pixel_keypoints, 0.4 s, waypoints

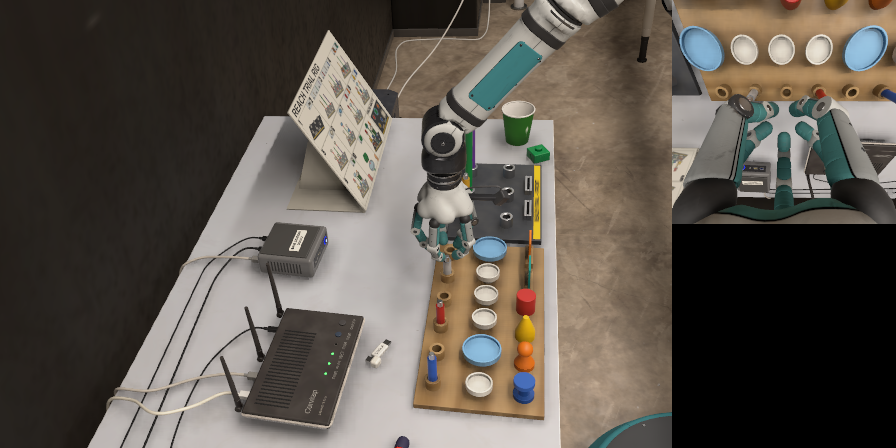R 205 42 1452, 11 78 61, -91 33 -26, 31, tips 0 -24 146, 23 -7 147, 13 19 146, -14 19 146, -22 -7 146. Base. Camera 1087, -10 -79 -61

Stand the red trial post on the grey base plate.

R601523478613592478591605479t500501499i500500500m501501500r500500500l500500500 B500500500
